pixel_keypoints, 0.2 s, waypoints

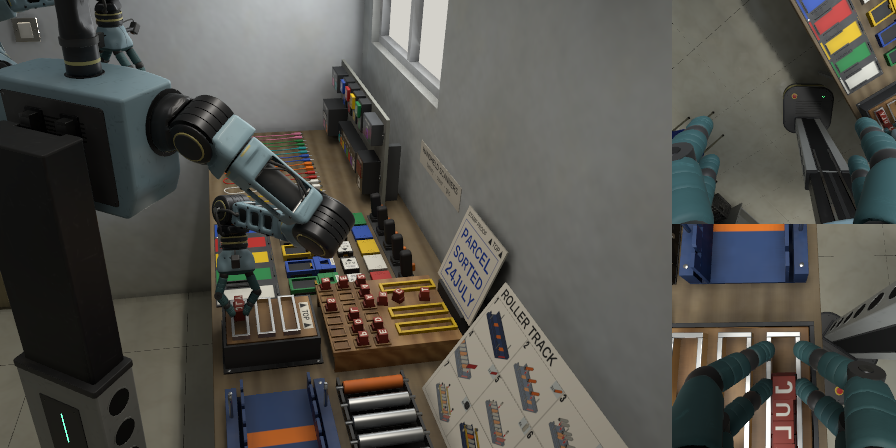R -215 188 1387, 6 100 4, -98 7 -16, 14, tips 19 -15 131, 19 15 131, -19 16 131, -19 -16 131. L -520 -339 1498, -2 87 49, 91 22 -36, 112, tips 19 66 131, 19 -66 131, -19 -66 131, -19 66 131. Base. Camera 911, 2 -87 -49

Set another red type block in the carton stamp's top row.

R399545500413624500394626500t500500500i500501500m500492498r500508497 L276211500
